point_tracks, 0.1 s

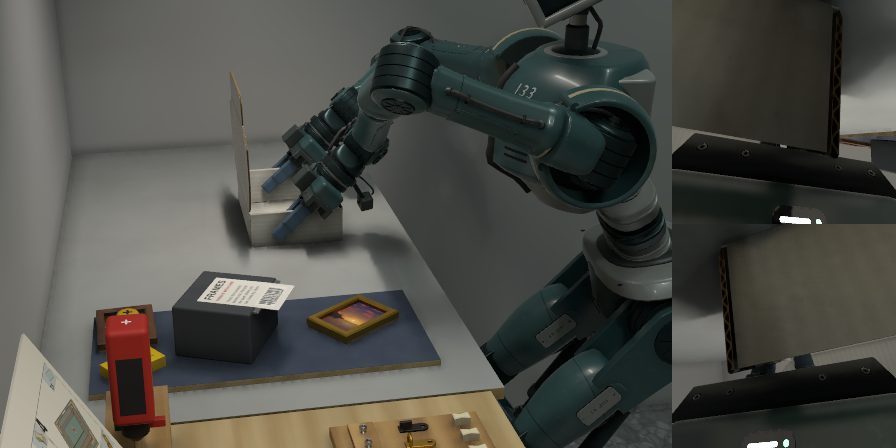R -127 -77 1979, -73 67 10, 18 34 -92, 21. L -95 11 1785, -70 70 15, 17 37 -91, 9. Base. Camera 1505, -1 -93 -38
0: (314.1, 138.6, 1.967)
1: (266.0, 178.9, 1.998)
2: (268.6, 185.5, 1.960)
10: (328.3, 179.3, 1.767)
11: (279.8, 232.6, 1.772)
12: (277.7, 226.2, 1.799)
base: (0.000, 0.000, 0.000)

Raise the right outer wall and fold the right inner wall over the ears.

0: (311.5, 138.9, 1.968)
1: (265.3, 180.4, 2.001)
2: (266.8, 185.9, 1.972)
10: (329.5, 183.5, 1.767)
11: (280.1, 235.0, 1.778)
12: (278.9, 230.5, 1.796)
